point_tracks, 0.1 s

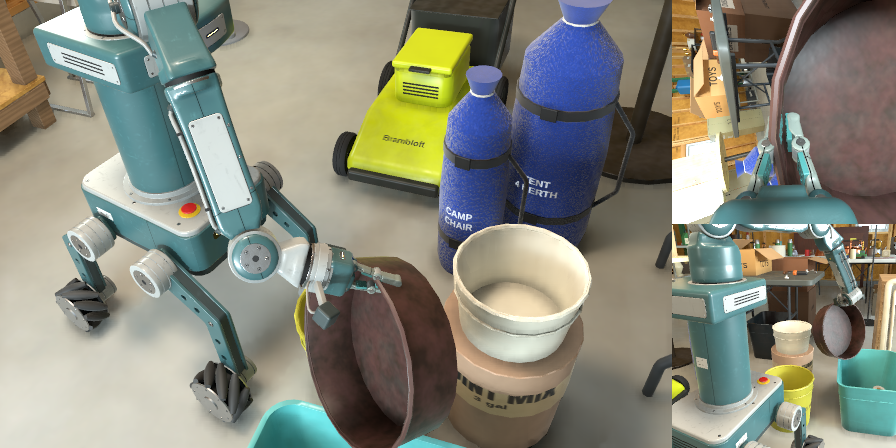R 79 86 891, 95 23 20, -31 80 52, 3. Base. Camera 1305, -7 -74 -67
0: (309.8, 265.1, 0.866)
1: (393.3, 277.6, 0.885)
2: (387.7, 289.5, 0.897)
base: (0.000, 0.000, 0.000)

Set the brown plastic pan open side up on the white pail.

0: (331.0, 248.8, 0.874)
1: (407.9, 263.1, 0.912)
2: (402.0, 274.1, 0.919)
